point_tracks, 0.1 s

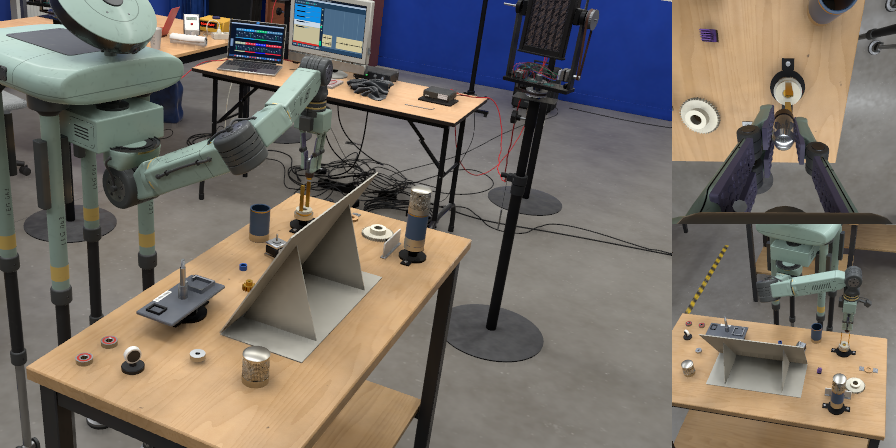R -68 -160 2049, -8 91 41, -90 -24 36, 19. Base. Camera 1752, 8 -91 -41
0: (311.9, 118.1, 1.999)
1: (315.5, 163.7, 2.042)
2: (302.4, 160.5, 2.056)
base: (0.000, 0.000, 0.000)

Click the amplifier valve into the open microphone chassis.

0: (310.4, 119.6, 1.999)
1: (310.7, 164.3, 2.044)
2: (303.9, 162.7, 2.052)
